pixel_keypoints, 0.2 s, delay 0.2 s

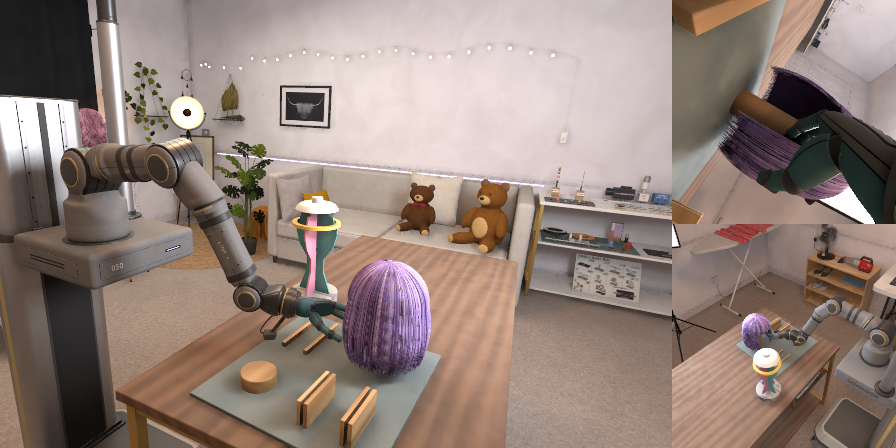R 19 222 820, 68 47 -56, 71 -25 65, 38, tips 17 18 105, 18 68 105, 3 68 106. Base. Camera 522, 5 -97 -25

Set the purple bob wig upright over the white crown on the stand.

R471608500501664508515652493t506517497i500497500m500496500 B500500500
